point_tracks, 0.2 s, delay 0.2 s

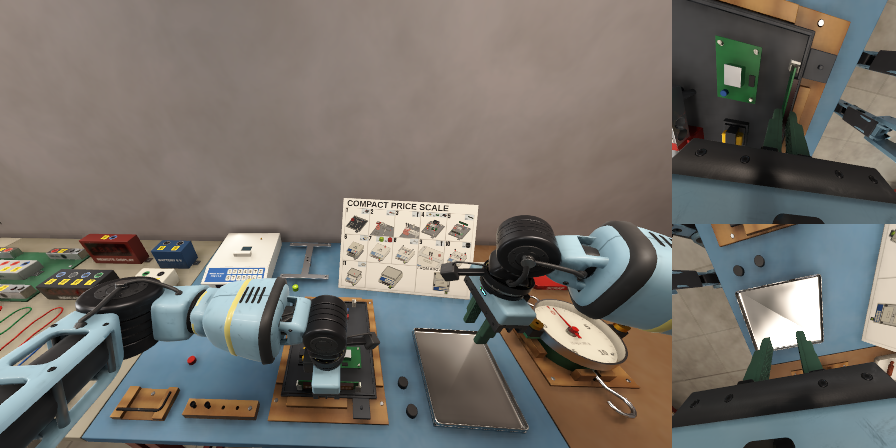R 276 205 447, -1 83 55, 2 -55 83, 33. L -15 341 485, 0 85 53, -2 53 -84, 7. Base. Camera 601, 0 -84 -55
0: (499.6, 285.0, 0.381)
1: (481.8, 339.7, 0.425)
2: (468.4, 314.5, 0.469)
10: (326.5, 352.1, 0.421)
11: (327.5, 389.6, 0.473)
12: (328.1, 375.4, 0.496)
base: (0.000, 0.000, 0.000)

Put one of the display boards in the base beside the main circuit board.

0: (499.4, 285.0, 0.381)
1: (481.6, 339.6, 0.426)
2: (468.4, 314.6, 0.470)
10: (326.6, 352.6, 0.422)
11: (327.3, 394.2, 0.468)
12: (328.3, 372.1, 0.504)
